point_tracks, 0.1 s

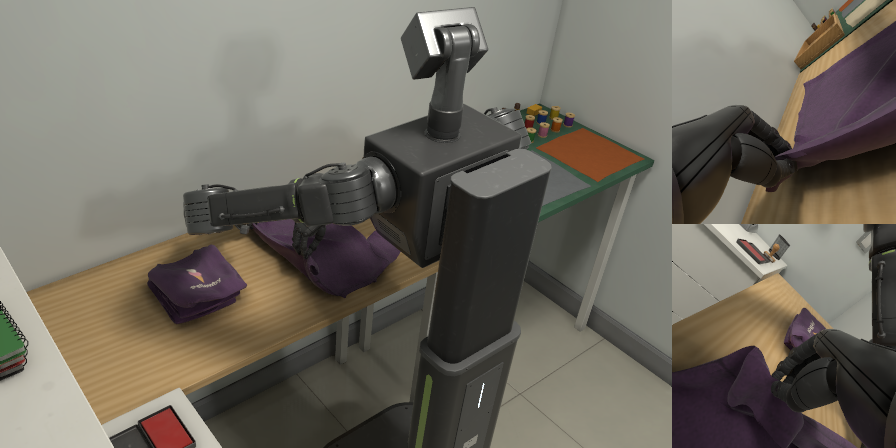R -69 71 1754, -17 85 51, -81 18 -56, 0, tips 14 38 102, 19 49 105, 4 48 104, -10 44 102, -24 45 92. L -227 3 1923, 12 58 81, -44 76 -48, 0, tips 13 -36 103, 17 -46 106, 3 -45 105, -11 -39 102, -23 -41 92. Base. Camera 1181, 3 -81 -59
0: (314.2, 210.1, 1.693)
1: (310.2, 250.9, 1.760)
2: (303.5, 252.6, 1.748)
3: (0.014, 0.038, 0.102)
4: (0.019, 0.049, 0.105)
5: (0.004, 0.048, 0.104)
6: (-0.010, 0.044, 0.102)
7: (-0.024, 0.045, 0.092)
10: (240.9, 197.0, 1.826)
11: (249.1, 226.9, 1.918)
12: (252.8, 221.3, 1.928)
13: (0.013, -0.036, 0.103)
14: (0.017, -0.046, 0.106)
15: (0.003, -0.045, 0.105)
16: (-0.011, -0.039, 0.102)
17: (-0.023, -0.041, 0.092)
base: (0.000, 0.000, 0.000)

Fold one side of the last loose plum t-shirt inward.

0: (318.7, 211.7, 1.706)
1: (311.7, 253.2, 1.767)
2: (305.1, 254.4, 1.755)
3: (0.015, 0.051, 0.096)
4: (0.017, 0.037, 0.100)
5: (0.004, 0.045, 0.103)
6: (-0.010, 0.043, 0.102)
10: (244.7, 188.9, 1.832)
11: (250.2, 223.1, 1.914)
12: (254.3, 218.2, 1.925)
13: (0.015, -0.054, 0.095)
14: (0.016, -0.033, 0.101)
15: (0.004, -0.040, 0.103)
